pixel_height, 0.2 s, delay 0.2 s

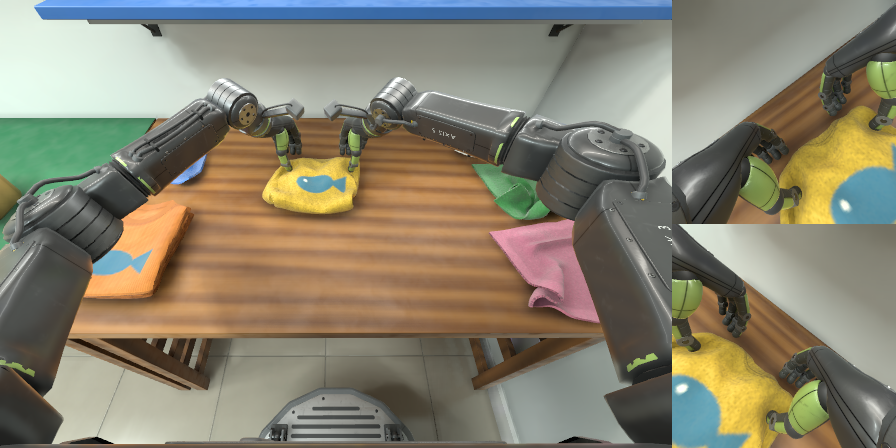R 30 448 557, -17 99 -4, -22 0 98, 48, tips 15 15 124, 21 78 125, 4 78 125, -13 78 122, -28 79 109. L -105 446 556, 18 98 -3, -20 1 -98, 47, tips 15 -16 124, 21 -78 125, 4 -78 125, -13 -78 121, -28 -80 109. Base. Head 0 52. Camera 488, 0 78 62, 100 0 0

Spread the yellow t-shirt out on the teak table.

R347157040500500500488t500506500i500492500m500494500r500492500l500491500 L291157042500500500487t500494500i500508500m500508500r500508500l500508500 B500500500 E501500
